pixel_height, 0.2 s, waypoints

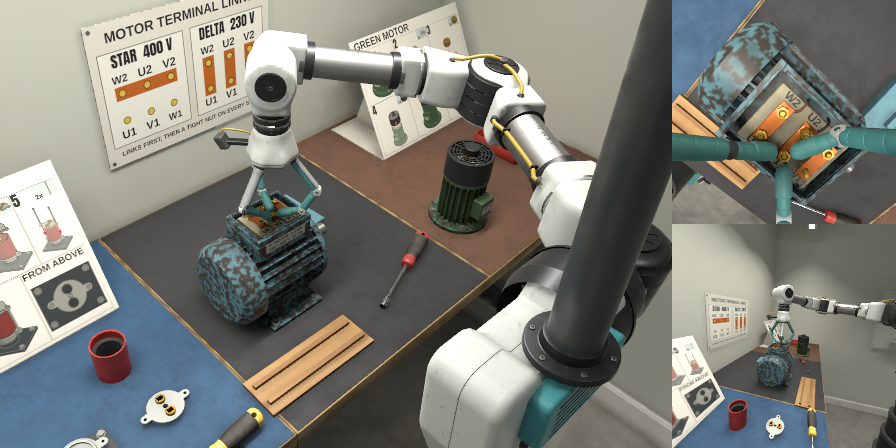R -74 759 889, 0 100 0, 54 0 84, 14, tips 0 -13 167, 12 7 168, -11 6 167. Base. Camera 947, 3 65 76, 100 -5 0

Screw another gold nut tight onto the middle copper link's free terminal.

R272223188500427500499t500500500i500500500m500500500 B500500500
